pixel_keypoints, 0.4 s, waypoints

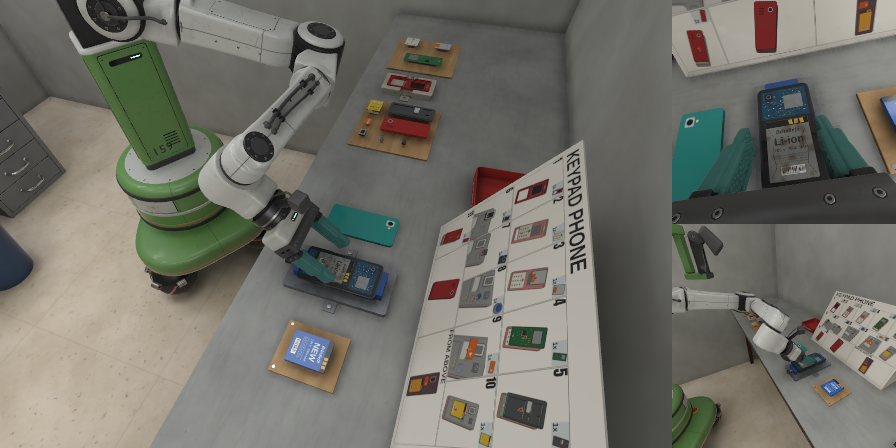R -4 60 664, 72 60 35, -33 74 -58, 66. Base. Camera 618, -2 -62 -78

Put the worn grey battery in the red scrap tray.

R444496515503530511488584516 B500500500
